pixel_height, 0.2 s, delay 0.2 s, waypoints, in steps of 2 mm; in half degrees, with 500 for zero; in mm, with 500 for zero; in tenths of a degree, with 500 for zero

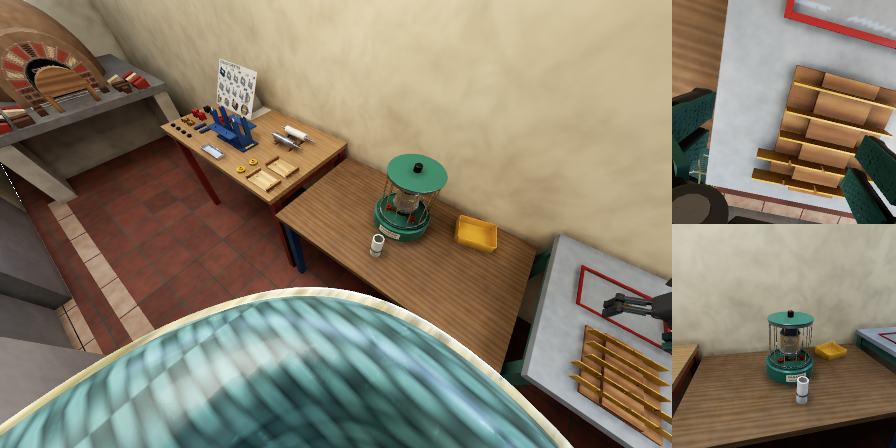R 794 642 148, 0 100 0, 75 0 -66, 112. Base. Camera 1624, 0 79 61, 100 0 0

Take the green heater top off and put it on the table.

R632324492500500500500 B560506624
